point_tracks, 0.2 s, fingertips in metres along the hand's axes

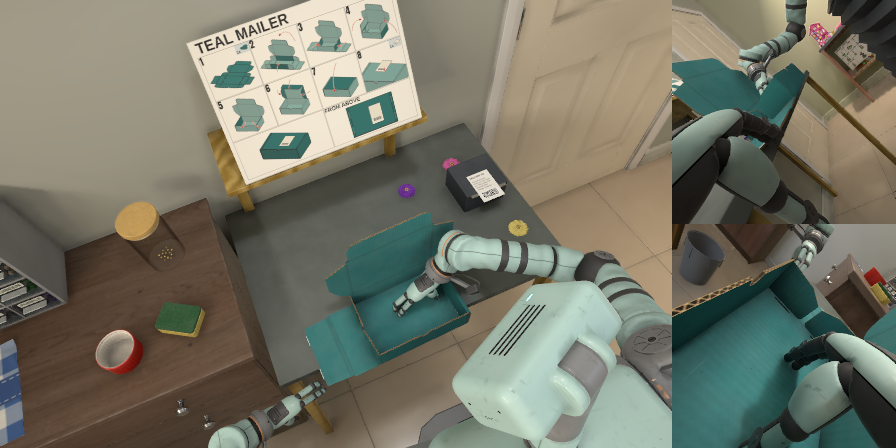R 199 197 1165, 9 54 83, -93 36 -13, 81, tips 13 -11 103, 18 89 104, 3 90 105. L -63 415 1102, 49 17 86, -61 77 19, 81, tips 12 10 103, 18 -89 104, 3 -89 105. Base. Camera 1876, -12 -54 -84
0: (419.4, 282.1, 1.065)
1: (435.4, 296.1, 1.171)
2: (398.0, 311.8, 1.158)
3 thumb: (0.013, -0.011, 0.103)
4 index: (0.018, 0.089, 0.104)
5 middle: (0.003, 0.090, 0.105)
10: (276.9, 412.0, 0.999)
11: (294.8, 418.3, 1.112)
12: (320.9, 387.8, 1.093)
13 thumb: (0.012, 0.010, 0.103)
14 index: (0.018, -0.089, 0.104)
15 middle: (0.003, -0.089, 0.105)
base: (0.000, 0.000, 0.000)

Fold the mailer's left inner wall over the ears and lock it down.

0: (418.7, 283.3, 1.072)
1: (435.2, 297.0, 1.177)
2: (398.1, 312.7, 1.165)
10: (280.5, 411.5, 1.018)
11: (299.2, 416.7, 1.131)
12: (323.8, 386.4, 1.109)
13 thumb: (0.012, 0.010, 0.104)
14 index: (0.017, -0.088, 0.104)
15 middle: (0.003, -0.090, 0.105)
